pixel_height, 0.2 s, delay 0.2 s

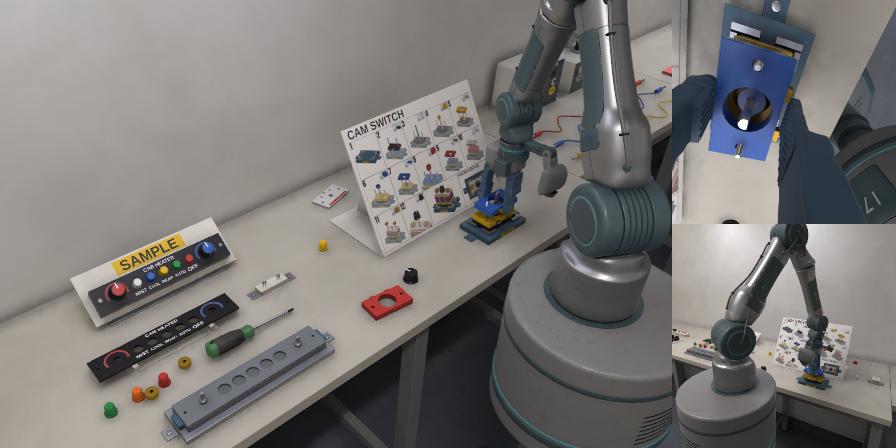R 398 882 1273, 4 100 -4, 64 -6 -76, 56. Base. Camera 956, 0 59 81, 100 0 0

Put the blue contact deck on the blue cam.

R504212053500500500491 B500500500
